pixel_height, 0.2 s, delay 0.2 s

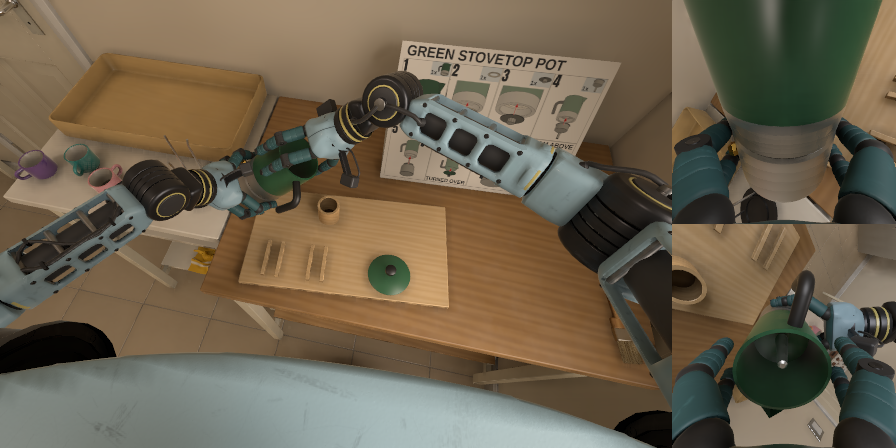R -79 468 376, -71 70 8, -65 -61 -46, 105, tips 19 -61 131, 19 61 131, -19 60 131, -19 -61 131. L -163 551 385, 43 71 55, 33 44 -83, 86, tips 19 51 131, 19 -51 132, -19 -53 132, -19 54 132. Base. Head 8 62. Camera 674, 0 88 47, 100 0 0

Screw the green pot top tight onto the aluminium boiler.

R297157217501499500499t500500500i500500500m500500500r500500500 L255182125500500500485t500465497i501551491m501553491r501448492 B500500500
